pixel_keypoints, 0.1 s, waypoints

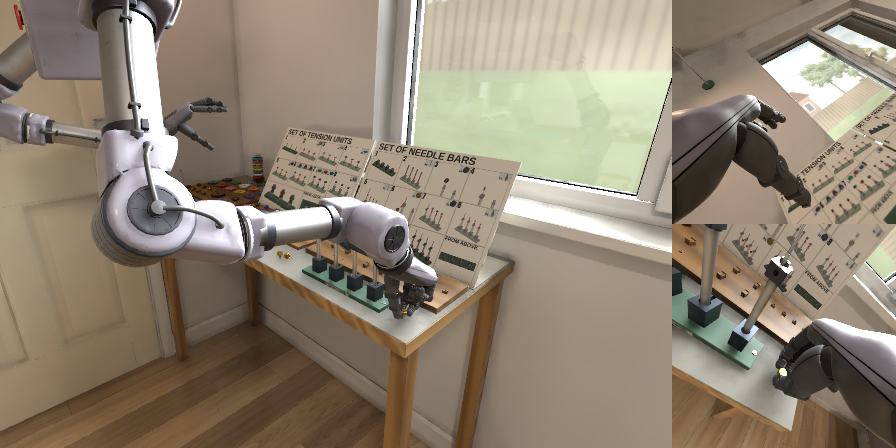R 125 164 735, -1 94 35, 71 -24 67, 8, tips 16 37 123, 22 60 124, 5 60 125, -11 40 59, -27 38 53. L -340 -273 1091, 83 21 52, -41 86 30, 96, tips 15 12 123, 26 -105 124, 5 -106 125, -16 -106 122, -40 -102 103. Base. Camera 434, 1 -94 -35

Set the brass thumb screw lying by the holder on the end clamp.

R569522478574615476579606470t500505498i500497499m500496499r500502498l500500499 L336332500374383500387326500t500500500i500500500m500500500 B500500500
